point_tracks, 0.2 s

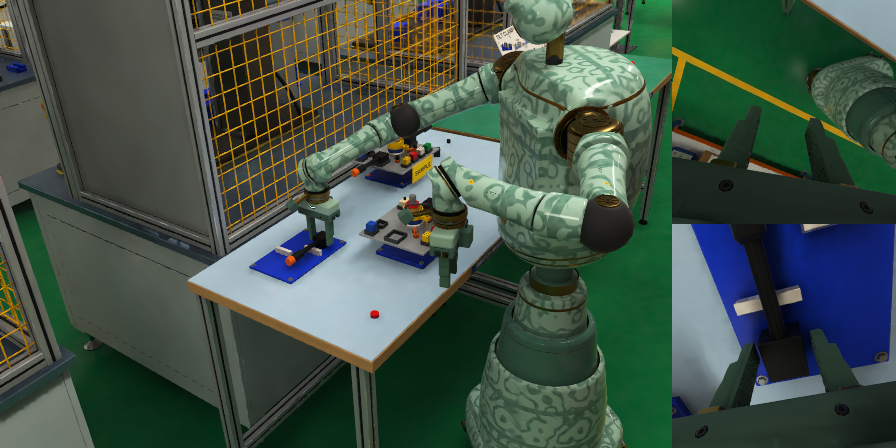R -41 38 1910, 7 87 49, -79 -26 56, 50. L 226 101 1393, 7 87 49, 38 -47 79, 43. Base. Camera 990, -7 -87 -49
0: (316.9, 198.2, 1.851)
1: (330.1, 240.2, 1.890)
2: (310.6, 233.5, 1.929)
10: (448.0, 221.3, 1.335)
11: (451.2, 265.2, 1.418)
12: (443.3, 281.8, 1.368)
base: (0.000, 0.000, 0.000)

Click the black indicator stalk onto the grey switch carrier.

0: (316.9, 197.9, 1.852)
1: (324.4, 238.0, 1.902)
2: (316.1, 235.1, 1.918)
10: (448.1, 221.2, 1.335)
11: (451.3, 265.1, 1.418)
12: (443.4, 281.7, 1.368)
